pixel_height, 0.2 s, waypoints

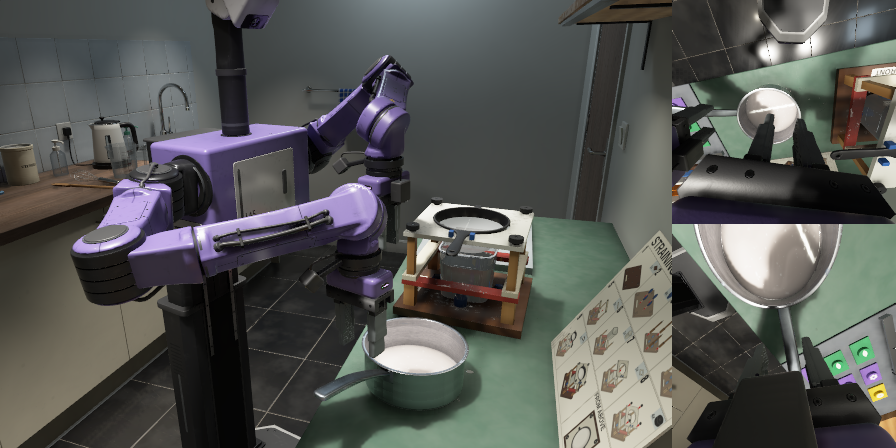R 33 431 687, 3 100 -2, 75 -4 -66, 50. L 85 328 864, 3 100 -2, 66 0 75, 28. Base. Camera 578, -1 32 95, 100 2 0

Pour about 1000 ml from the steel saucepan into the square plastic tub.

R346310197500500500500 L384238250 B500500500
